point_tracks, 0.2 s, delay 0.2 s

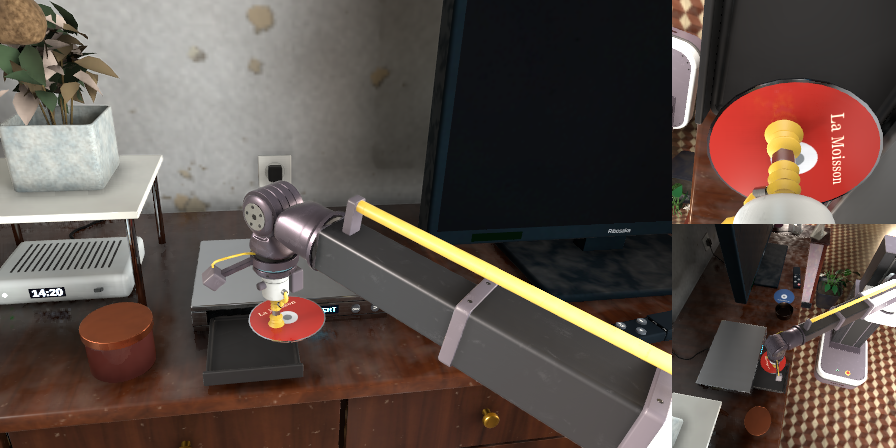R -92 153 793, -3 90 43, -65 -34 67, 0. Camera 550, 3 -90 -43
0: (273.6, 254.4, 0.741)
1: (279.1, 325.7, 0.787)
2: (271.7, 319.6, 0.800)

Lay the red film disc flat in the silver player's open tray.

0: (235.9, 268.0, 0.742)
1: (243.4, 338.5, 0.787)
2: (236.5, 332.1, 0.801)
